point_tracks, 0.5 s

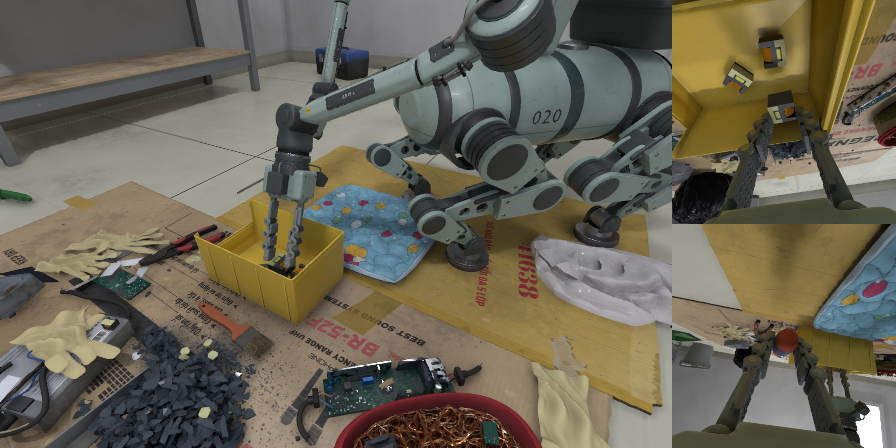R -135 -168 983, -43 89 -15, 80 30 -51, 28. L -105 55 663, -16 97 21, 88 23 -42, 35. Camera 530, -3 -83 -55
0: (305.6, 126.4, 1.000)
1: (280.5, 161.1, 0.995)
2: (293.2, 164.8, 0.970)
10: (287.6, 189.6, 0.638)
11: (291.3, 256.3, 0.651)
12: (267.8, 248.5, 0.674)

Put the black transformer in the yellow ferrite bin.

0: (313.0, 147.6, 1.043)
1: (292.3, 182.1, 1.031)
2: (297.4, 183.8, 1.021)
10: (292.0, 220.1, 0.672)
11: (288.0, 280.2, 0.692)
12: (279.3, 276.9, 0.701)
